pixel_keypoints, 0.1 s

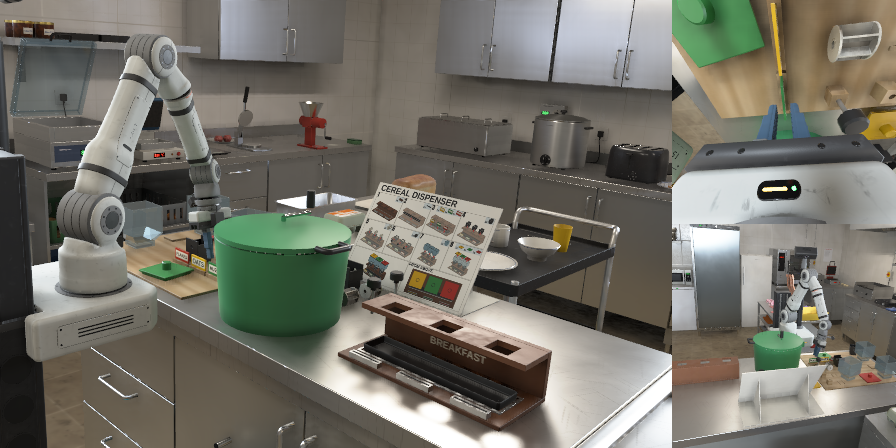R -334 81 1881, 10 99 10, 71 -14 69, 18. Base. Camera 641, 5 -97 -25

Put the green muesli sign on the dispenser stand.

R375483500
